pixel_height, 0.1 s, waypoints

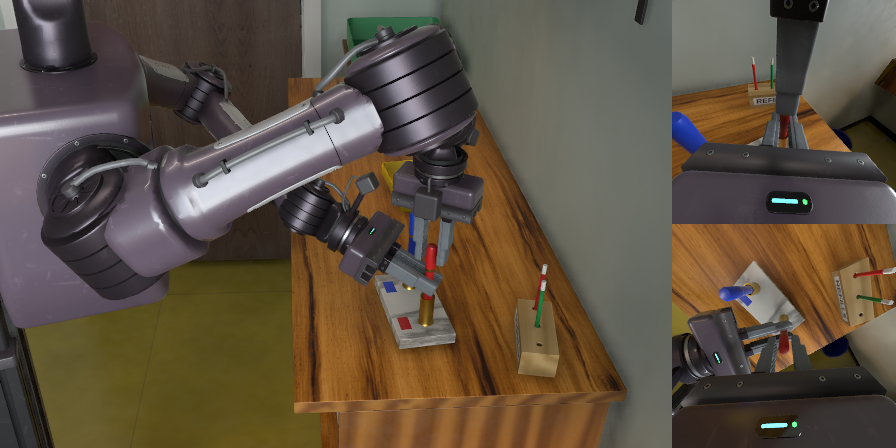R 137 599 890, 0 100 0, 89 0 -45, 21. L 139 649 890, 85 36 -38, -41 0 -91, 11. Base. Camera 740, 0 53 85, 100 -1 0

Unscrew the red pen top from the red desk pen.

R431251142501554500479 L429281091500501501489 B500500500
